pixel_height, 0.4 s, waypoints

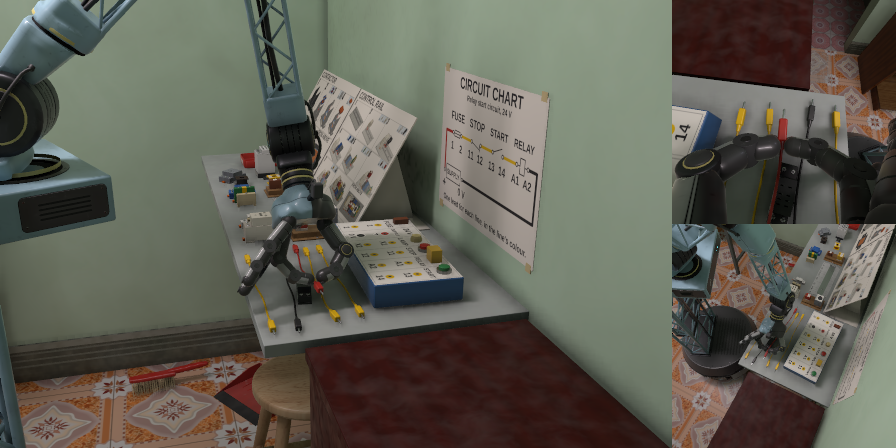R -39 510 1125, 17 79 -59, -95 -3 -31, 3, tips 0 -16 159, 30 121 160, 0 10 161, -30 120 161. Camera 565, 0 34 94, 100 0 0

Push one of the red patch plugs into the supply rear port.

R312280057501500500497t500507496i500504496m500488493r500504497
